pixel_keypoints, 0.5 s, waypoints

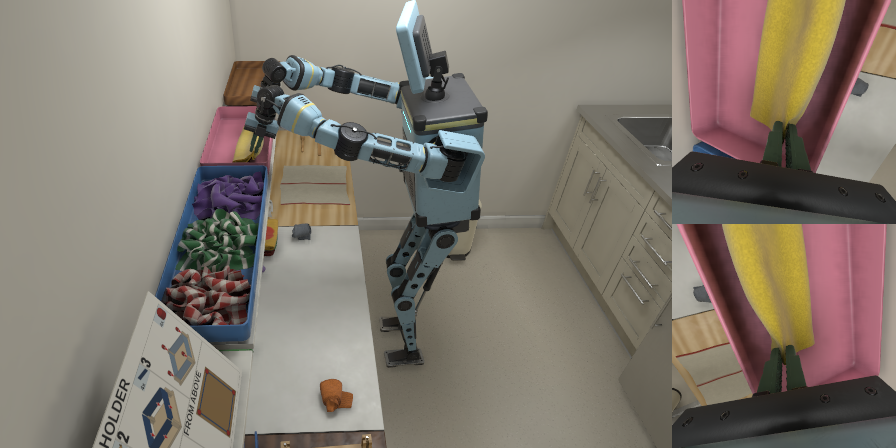R -300 -411 1933, -35 75 56, -94 -26 -24, 8. L -291 -268 1751, -36 74 57, 93 26 25, 7. Base. Camera 1348, 2 -78 -62

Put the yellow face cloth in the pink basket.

R430304501425346501421343502 L426345502420389501415388502 B500500500
